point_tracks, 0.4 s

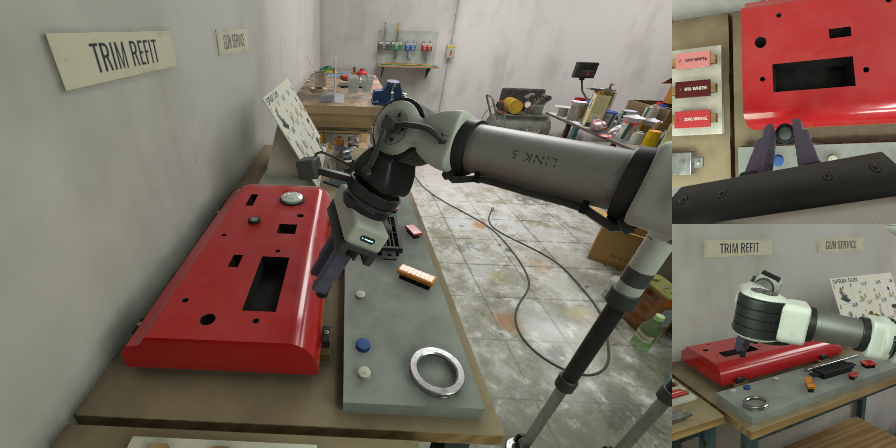R -21 73 468, -47 79 40, -12 -51 85, 23. Base. Camera 1275, 3 -86 -51
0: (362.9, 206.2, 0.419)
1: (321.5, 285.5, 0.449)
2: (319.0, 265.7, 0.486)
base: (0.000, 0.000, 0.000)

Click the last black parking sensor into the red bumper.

0: (284.8, 211.6, 0.402)
1: (247.1, 288.5, 0.440)
2: (248.1, 278.7, 0.457)
